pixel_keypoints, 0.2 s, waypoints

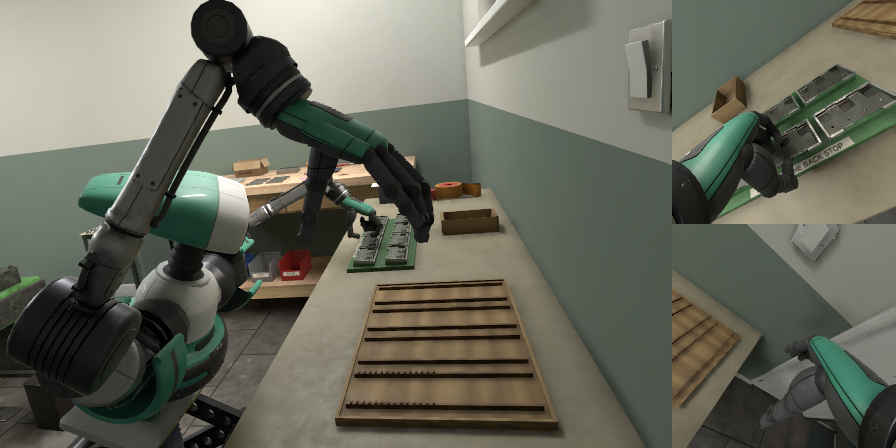R 26 5 492, 12 96 25, 98 -7 -20, 96, tips 15 -12 123, 21 106 124, 4 106 125, -13 107 122, -28 104 102. L 89 46 1472, 13 98 12, -97 10 22, 17, tips 17 -25 107, 17 -69 108, 7 -44 74, -10 -40 66, -21 -39 59. Base. Camera 1304, -13 -96 -25

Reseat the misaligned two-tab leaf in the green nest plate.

R511326500 L523453504524512505533510506t500500500i500500500m500500500r500500500l501500499 B500500500
